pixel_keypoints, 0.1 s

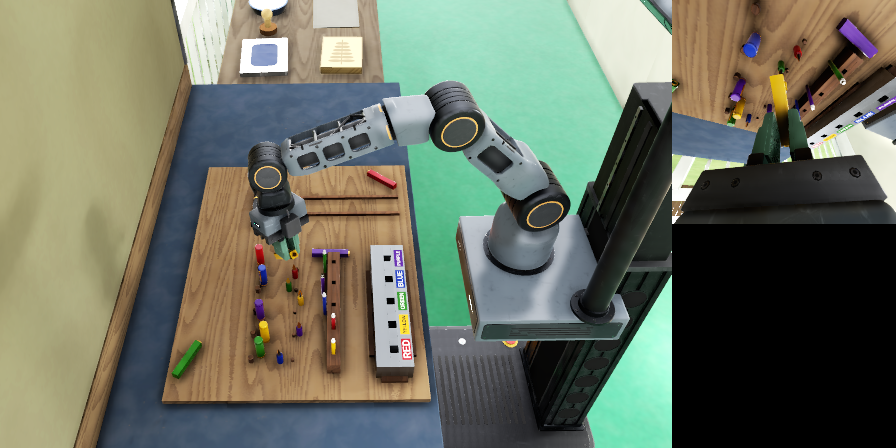R -96 48 1236, 14 79 60, 77 -47 44, 14. Base. Camera 1088, -1 -68 -73

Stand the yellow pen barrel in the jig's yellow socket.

R460461504469550487482541482 B500500500
